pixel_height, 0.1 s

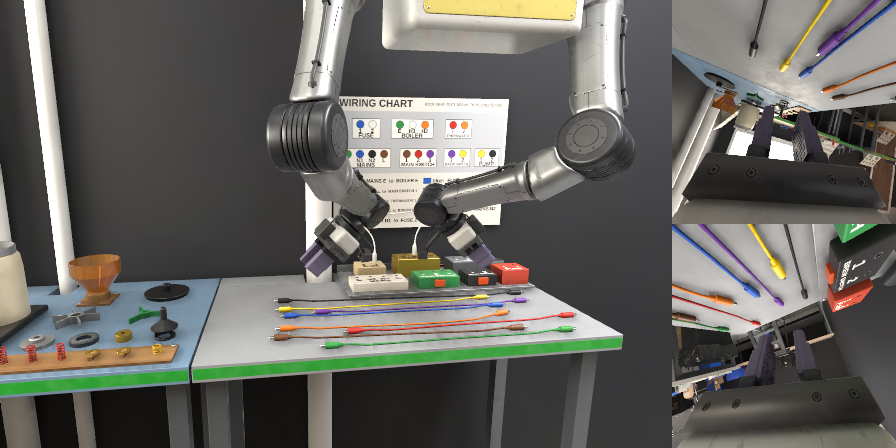R 338 257 950, 70 71 7, 8 -17 98, 26. L -51 258 893, -69 71 -14, 36 17 -92, 26. Base. Camera 368, 0 19 98, 100 0 0

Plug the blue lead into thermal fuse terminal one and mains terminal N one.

R488266092492491484500 L303274092488509512500 B500500500
